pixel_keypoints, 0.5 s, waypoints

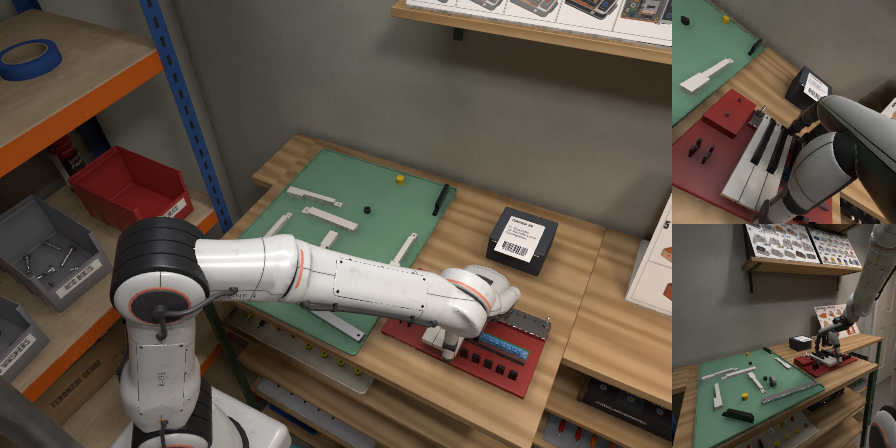R 256 193 1002, 9 67 73, 54 -65 53, 95, tips 21 -13 176, 21 142 177, 9 64 90, -15 60 80, -31 60 72. Base. Camera 1801, -9 -69 -71

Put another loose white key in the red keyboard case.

R634590498615678497639609500t500498500i500502500m500500500r500500500l501499501 B500500500
